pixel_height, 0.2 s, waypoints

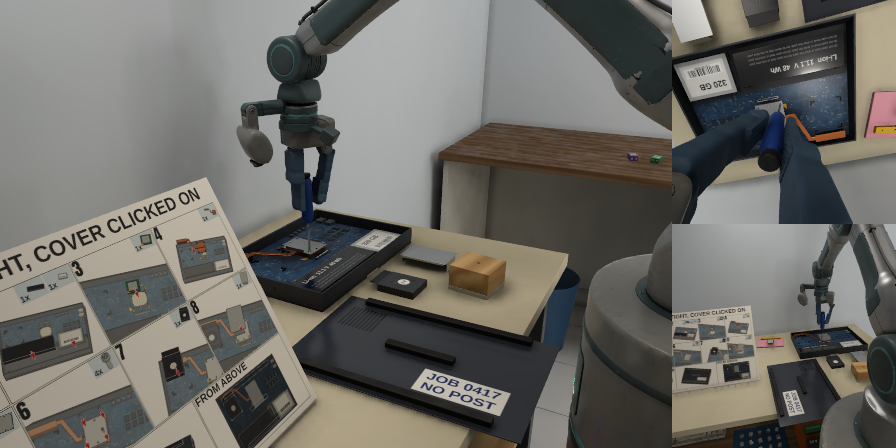R -64 349 1038, 0 100 0, -86 0 -51, 20. Base. Camera 471, 0 35 94, 100 1 0

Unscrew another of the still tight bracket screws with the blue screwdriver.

R302204120499436499480 B500500500
